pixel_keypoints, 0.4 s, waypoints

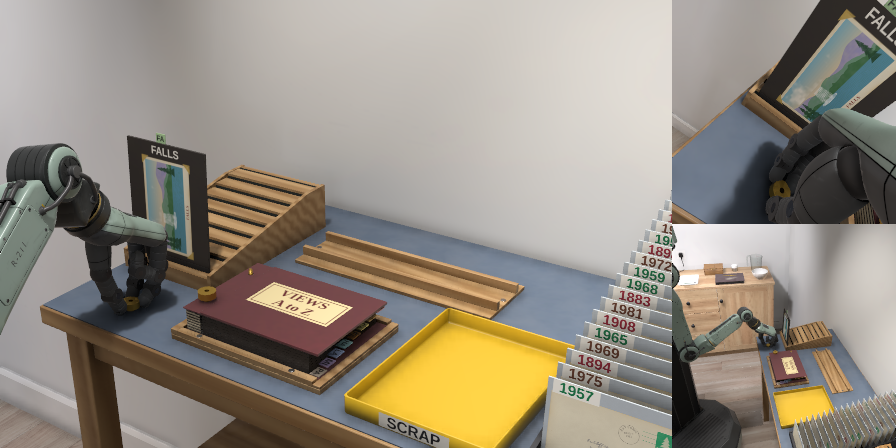R -288 103 1368, 2 91 41, 58 -35 74, 14, tips 20 40 148, 31 72 149, 8 74 150, -14 51 67. Base. Camera 666, -2 -91 -41

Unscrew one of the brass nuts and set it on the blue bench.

R284491500283617499303600501t500499500i500501500m500501500r500500500 B500500500
